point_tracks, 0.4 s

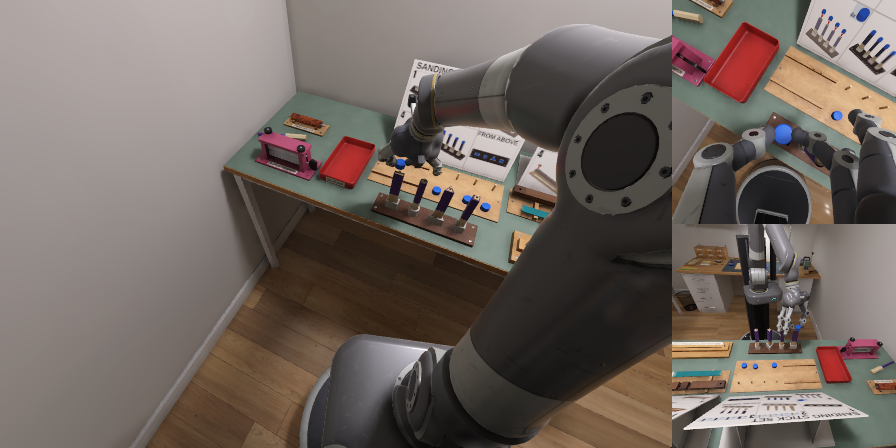R 178 -169 761, -2 16 99, 100 -3 2, 20, tips 0 -24 175, 30 93 177, 0 20 177, -30 94 177. Base. Camera 715, 0 -58 -82
0: (414.3, 140.3, 0.642)
1: (393.7, 160.2, 0.760)
2: (408.6, 159.9, 0.761)
3: (0.000, -0.024, 0.175)
4: (0.030, 0.093, 0.177)
5: (0.000, 0.020, 0.177)
6: (-0.030, 0.094, 0.177)
base: (0.000, 0.000, 0.000)

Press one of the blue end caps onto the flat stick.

0: (413.8, 147.3, 0.645)
1: (396.3, 166.1, 0.763)
2: (405.6, 165.9, 0.764)
3: (0.000, -0.012, 0.171)
4: (0.030, 0.094, 0.176)
5: (0.000, 0.002, 0.170)
